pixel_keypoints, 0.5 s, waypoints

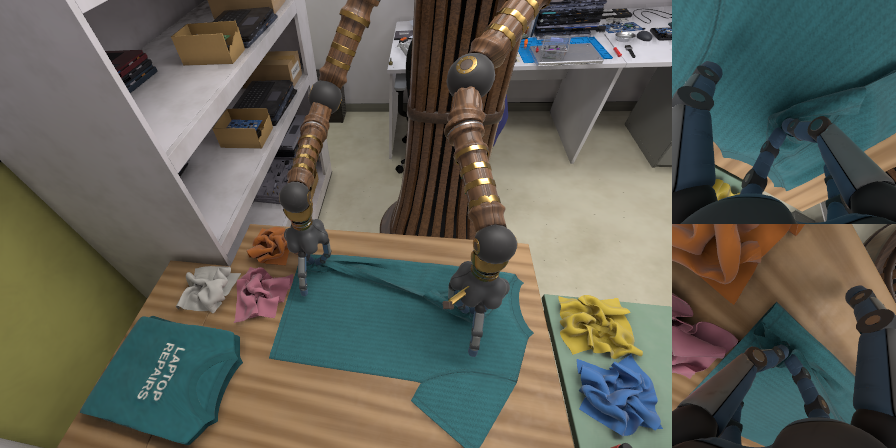R -75 117 1093, 11 66 74, 98 7 -21, 0, tips 0 -4 179, 115 0 177, -1 15 178, -115 0 177. L 361 228 913, 11 66 74, -98 -7 21, 0, tips 0 10 178, 116 0 177, 0 -9 178, -115 0 177. Base. Camera 1699, -11 -66 -74

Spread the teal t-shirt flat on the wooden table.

R471503505474539505480540505t500528479i500500500m501460470r500500500 L643564493628601494639602492t500472480i500500500m500538468r500500500 B500500500
